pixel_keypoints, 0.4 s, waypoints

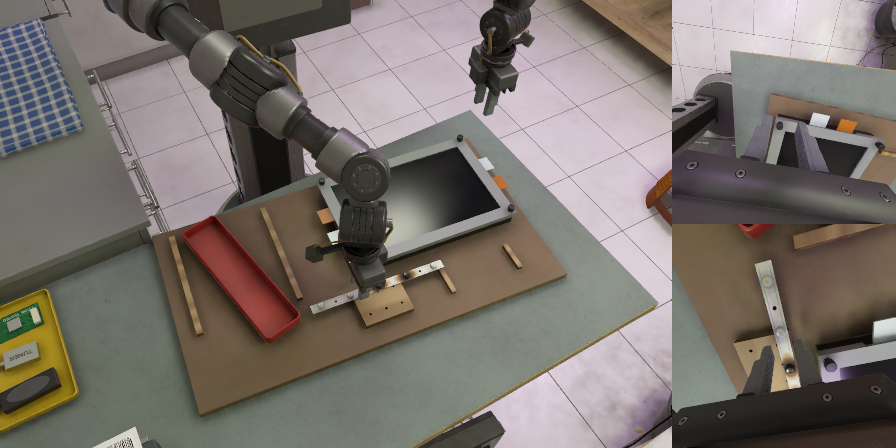R 46 118 1142, 1 59 81, -38 -75 55, 27. L 323 -262 1306, 1 59 81, 37 75 -55, 30. Base. Camera 1053, -1 -59 -81

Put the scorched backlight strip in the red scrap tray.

R525548514528612513518584513 L657253500652331500640309500 B500500500
